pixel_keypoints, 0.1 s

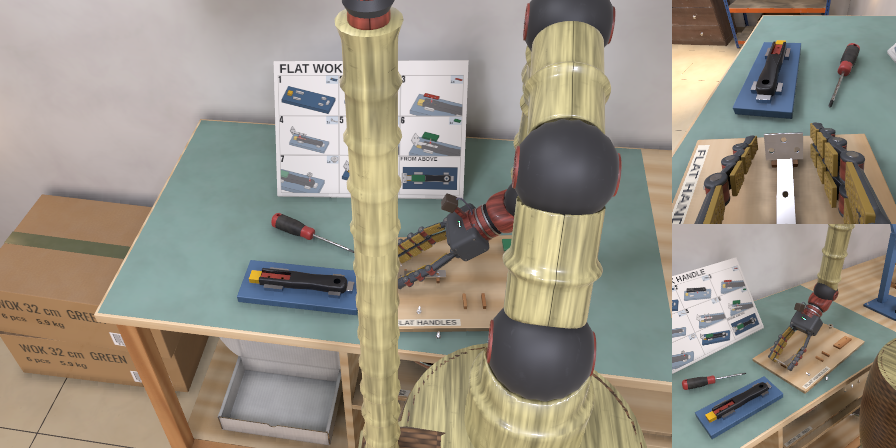R 130 83 1385, -75 45 47, 3 -70 71, 64. Camera 1080, -6 -71 -70

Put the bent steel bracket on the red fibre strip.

R617522500566577508565547491
